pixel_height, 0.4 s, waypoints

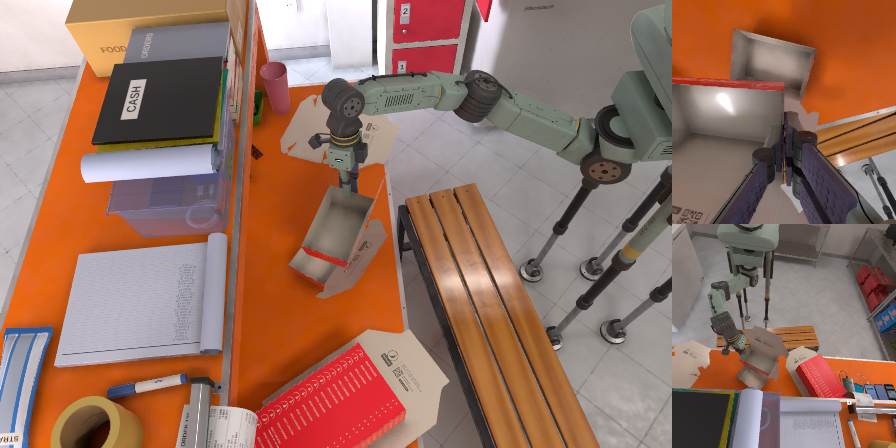R -35 973 691, -1 98 -21, 33 20 92, 0. Camera 1230, -6 85 52, 100 6 0

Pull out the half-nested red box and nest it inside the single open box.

R337194186496522490499
